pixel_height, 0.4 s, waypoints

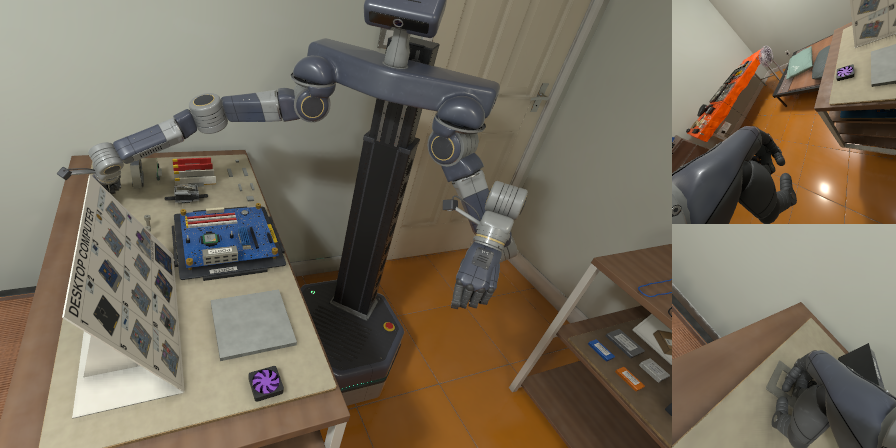R -610 791 1074, 0 100 0, -57 0 82, 1, tips 18 34 106, 19 57 108, 6 44 72, -9 40 64, -21 39 58. L 346 615 621, 0 100 0, 43 0 90, 4, tips 18 -33 107, 18 -61 108, 6 -43 74, -10 -40 66, -21 -39 59. Base. Camera 797, 8 58 81, 99 -14 0

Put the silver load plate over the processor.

R107192053500500500499t500503498i501495498m500500495r500500495l500501497 L455300183500500500499t500500500i500501500m500500500r500500500l501500499
